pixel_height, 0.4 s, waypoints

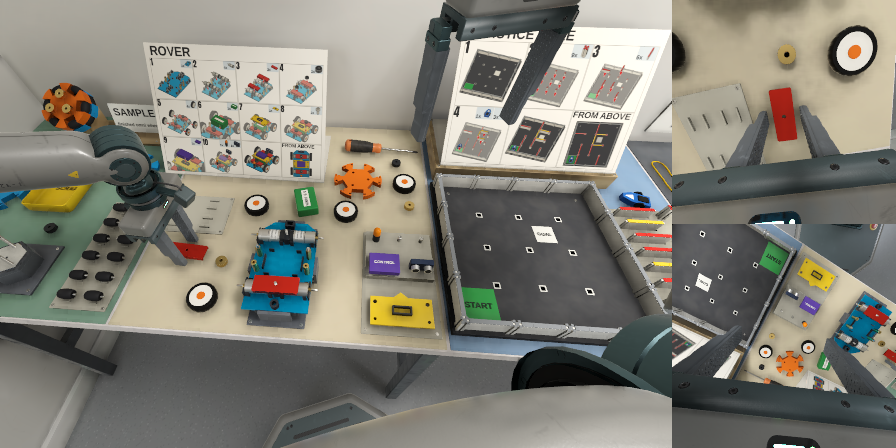R 178 260 369, 0 100 0, -96 0 -27, 128. L -323 574 361, 0 100 0, -14 0 -99, 49. Base. Camera 587, 0 80 60, 100 0 0

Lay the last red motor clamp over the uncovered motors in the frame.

R465120327 L185248011500501500500 B500500500
